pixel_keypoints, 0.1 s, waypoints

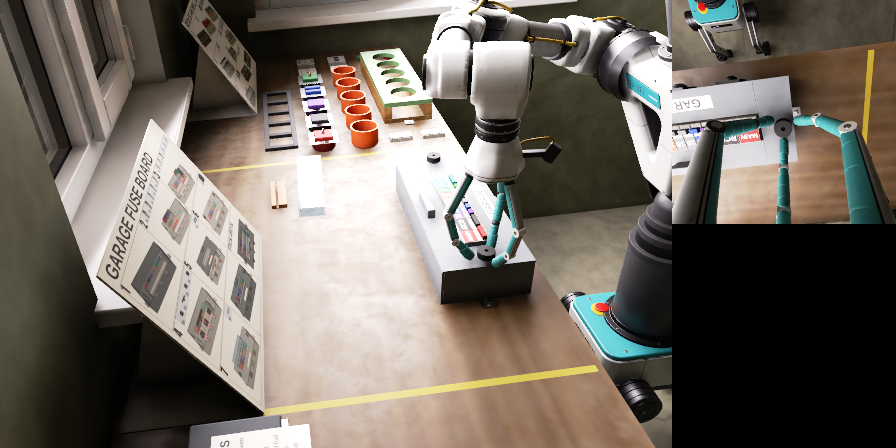R 235 44 952, 6 83 56, -51 51 -70, 34, tips 0 -24 200, 20 12 199, -20 11 200. Base. Camera 666, -6 -83 -56

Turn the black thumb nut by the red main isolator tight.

R655442500653530495643551504t500506500i496498500m505498500 B500500500
